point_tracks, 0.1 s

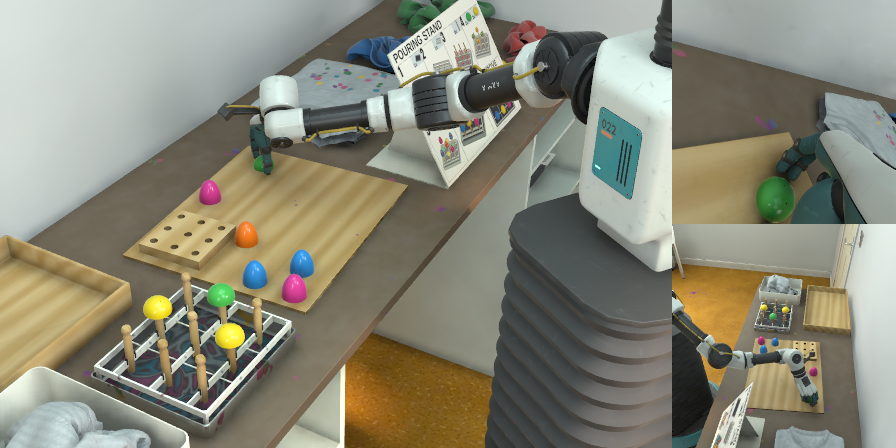R -153 -134 2000, 0 83 56, -28 -54 80, 53, tips 15 13 124, 24 81 126, 6 80 125, -10 40 66, -22 39 59. Base. Camera 1025, 0 -83 -56
0: (260.3, 108.4, 1.933)
1: (266.4, 167.9, 1.971)
2: (259.0, 151.3, 2.029)
3: (0.015, 0.013, 0.124)
4: (0.024, 0.081, 0.126)
5: (0.006, 0.080, 0.125)
6: (-0.010, 0.040, 0.066)
7: (-0.022, 0.039, 0.059)
base: (0.000, 0.000, 0.000)

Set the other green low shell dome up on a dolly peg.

0: (260.2, 108.3, 1.933)
1: (265.8, 166.8, 1.975)
2: (259.3, 152.2, 2.026)
3: (0.015, 0.018, 0.124)
4: (0.024, 0.076, 0.126)
5: (0.007, 0.076, 0.126)
7: (-0.021, 0.039, 0.059)
